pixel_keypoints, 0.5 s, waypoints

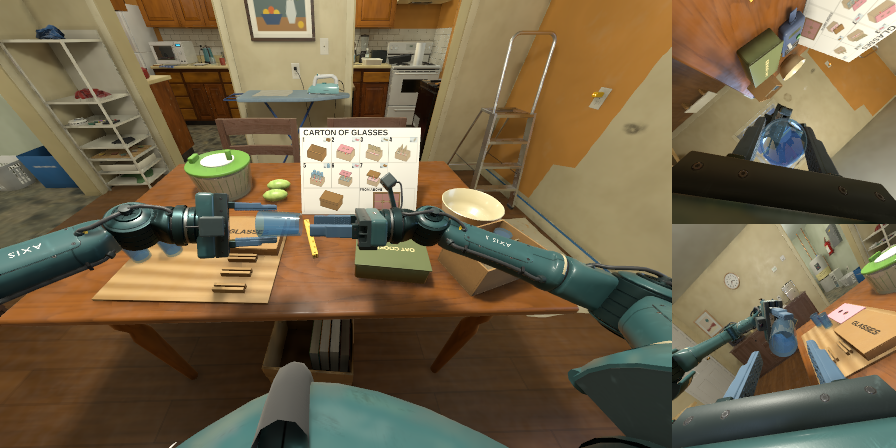R -34 2 428, -100 -1 1, 1 -26 97, 62. L -128 0 436, 93 -2 37, 1 -100 -8, 51. Base. Head -9 40. Camera 1267, 0 -77 -64

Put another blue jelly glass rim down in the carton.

R529501499 L363500500434475501434521499
